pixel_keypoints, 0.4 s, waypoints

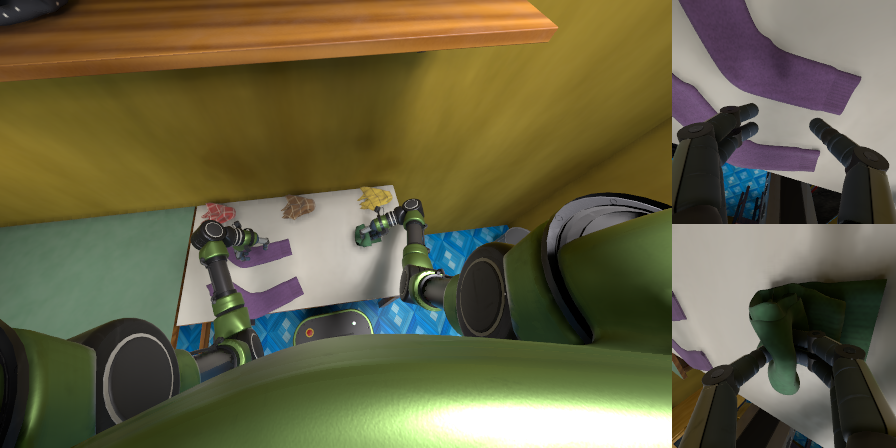R 129 56 984, -48 49 73, 85 6 52, 10, tips 0 -13 144, 12 13 145, -12 14 145. L -315 109 879, 0 46 89, 89 -40 20, 56, tips 0 37 145, 12 -36 146, -12 -36 146. Base. Head -11 63. Camera 945, 0 -45 -89

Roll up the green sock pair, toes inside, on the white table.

R552499526529517507532518502t500519490i500486494m500485494 L408522500430533501409547499t500501500i500499500m500500500 B500500500 E495499
